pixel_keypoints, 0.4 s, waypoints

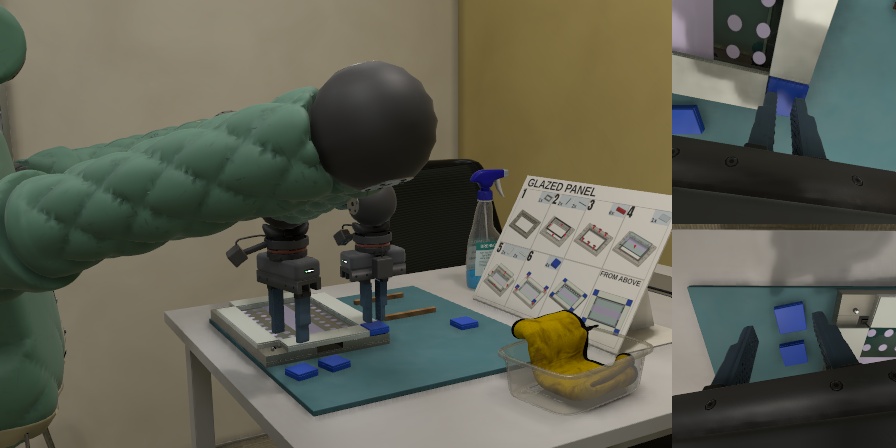R -73 169 1221, 3 98 18, -64 -12 76, 56. L 69 165 1392, 3 98 18, 90 -10 43, 16. Camera 476, -3 -98 -18

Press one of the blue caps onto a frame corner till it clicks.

R451547500468664500440648500 L535549502545642502528646502
